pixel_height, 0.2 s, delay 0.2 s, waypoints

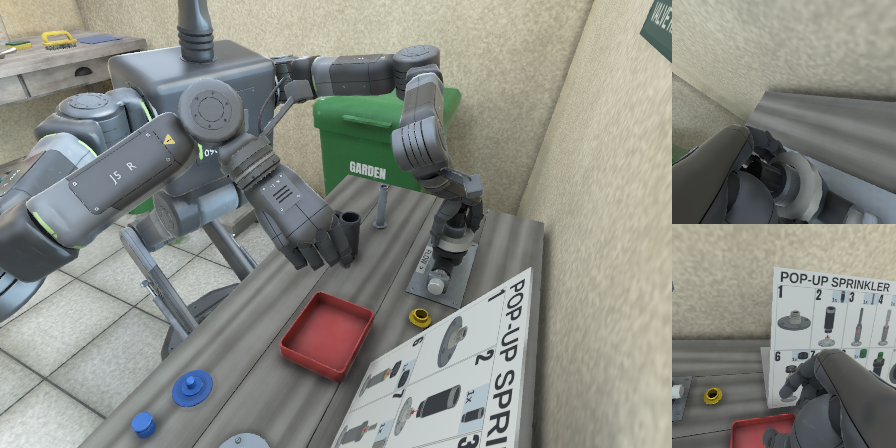R 2 324 390, 35 91 24, 57 -1 -82, 22, tips 15 21 124, 15 72 126, 7 44 74, -10 41 66, -21 39 60. L 230 427 568, 0 100 -1, -88 -1 -48, 67, tips 14 -8 125, 22 -90 126, 4 -90 125, -13 -84 122, -28 -85 109. Base. Camera 511, 1 58 81, 100 -2 0

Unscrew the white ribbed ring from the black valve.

R332250187500500501501t500500500i500500500m500499500r500499500l500500500 L452232086501477500485t504456490i499526498m501514499r500500500 B500500500
